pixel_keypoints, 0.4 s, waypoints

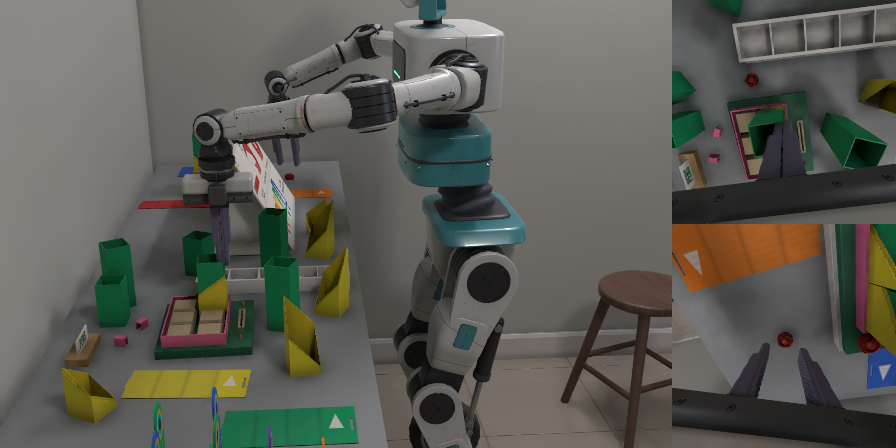R -145 -194 2504, 11 82 56, -94 -10 33, 44. L -219 66 1583, 2 94 33, 100 -4 7, 0. Base. Camera 719, -2 -94 -34

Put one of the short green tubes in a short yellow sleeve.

R446352500 L383474504391560504384561504 B500500500
